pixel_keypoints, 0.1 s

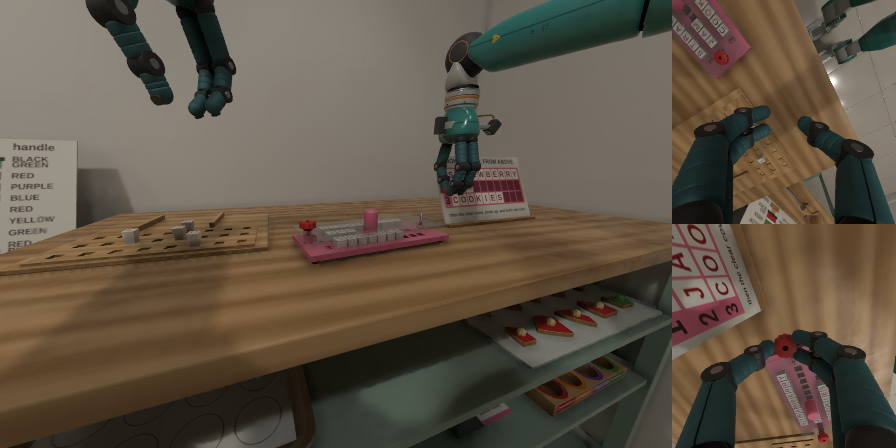R 240 -79 469, 0 97 25, 11 25 -96, 18, tips 0 -19 146, 12 17 147, -12 17 147. L -150 -129 222, 3 97 22, -28 22 -93, 30, tips 0 24 146, 12 -23 146, -12 -23 146. Base. Head -14 14. Camera 137, 0 -97 -24

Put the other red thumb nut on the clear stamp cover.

R620352500609442485616444516t500508498i500495498m500492497 L342112507333296515383319523t500500500i500500500m500500500 B500500500 E499500
